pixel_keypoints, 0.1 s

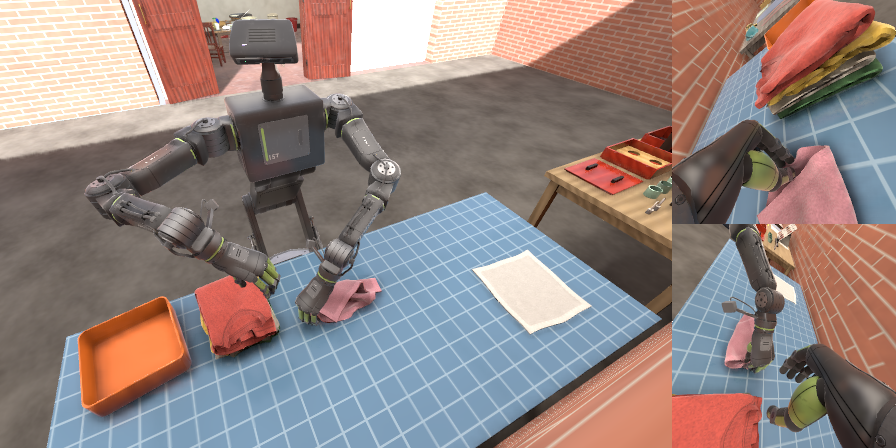R -189 140 730, 1 73 68, 100 0 -1, 50, tips 15 14 124, 21 79 126, 4 79 125, -12 80 121, -28 82 110. L -77 264 908, 1 74 68, 73 -46 50, 3, tips 15 -35 126, 22 -53 126, 4 -54 126, -13 -53 122, -27 -56 109. Base. Camera 1607, 0 -74 -68

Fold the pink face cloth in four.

R410535500405586500437586500t500500500i500500500m500500500r500501500l500500500 L472596506476629503472633508t500499499i499503499m500507499r500505500l500505500 B500500500
